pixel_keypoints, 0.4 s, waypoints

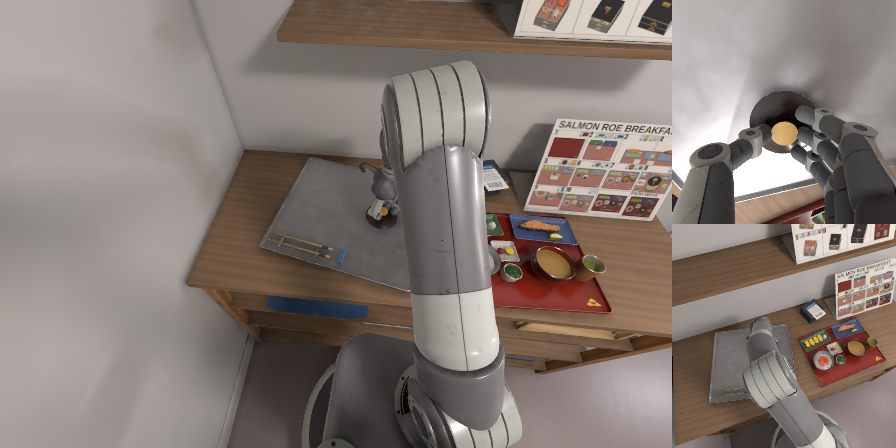R 155 -47 912, 0 57 82, 64 -63 44, 32, tips 0 -28 175, 30 23 177, 0 27 178, -30 22 177. Base. Camera 766, 0 -57 -82

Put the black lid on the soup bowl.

R553431474544476480550465474t500505499i500499500m500494498r500499500 B500500500
